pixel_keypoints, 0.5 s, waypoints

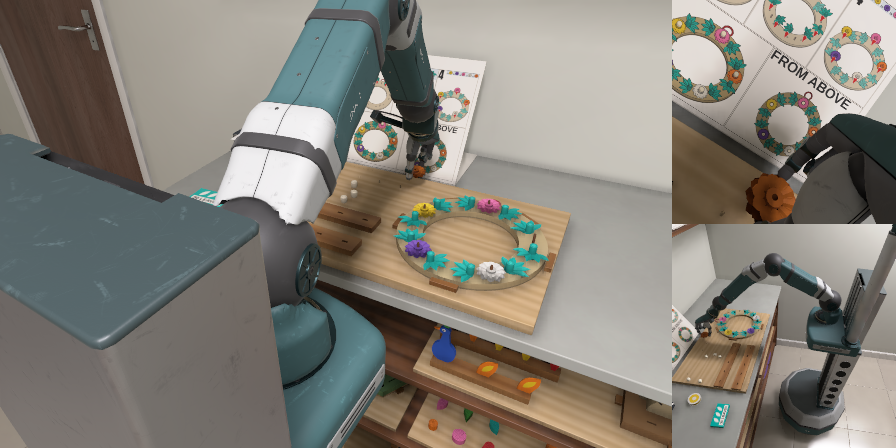R 186 -129 1121, -10 78 62, 57 -47 67, 29, tips 15 16 124, 15 76 125, 7 44 65. Base. Camera 595, -3 -83 -56

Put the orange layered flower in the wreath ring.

R634365408619445418626436408t500507499i500494499m500500499 B500500500
